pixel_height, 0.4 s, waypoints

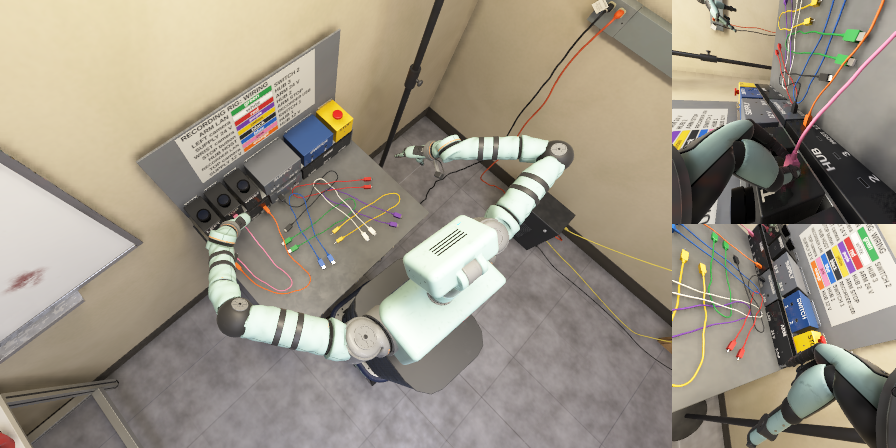R 332 1104 663, 8 97 25, -95 0 30, 61, tips 13 -11 103, 13 89 104, 5 37 63. L -275 1163 438, -40 82 41, -73 -2 -68, 3, tips 14 -29 104, 13 -52 105, 5 -38 53. Base. Camera 1304, 5 94 34, 100 -6 0

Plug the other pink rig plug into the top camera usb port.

R408159200500500500499t500500500i500500500m500500500 L237218141500500500506t500504500i500496500m500500500 B500500500
